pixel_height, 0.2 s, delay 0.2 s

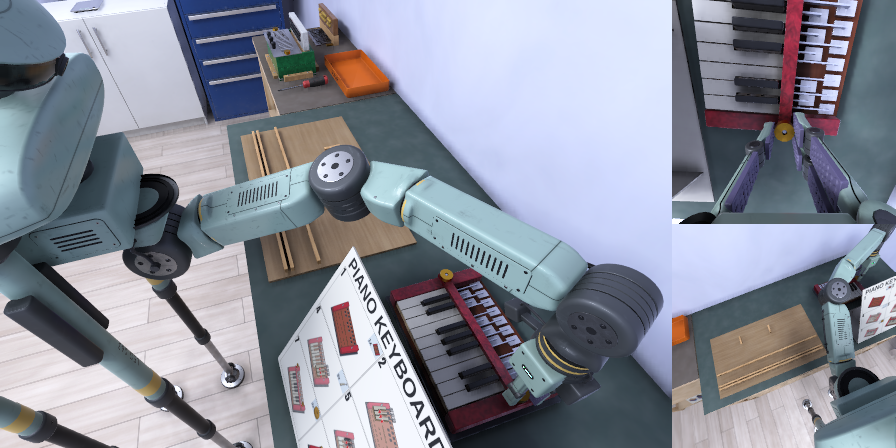R 255 567 175, 0 100 0, 93 0 36, 22. Base. Camera 641, -3 73 68, 100 4 0

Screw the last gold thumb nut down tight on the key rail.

R521390074500597500495 B500500500
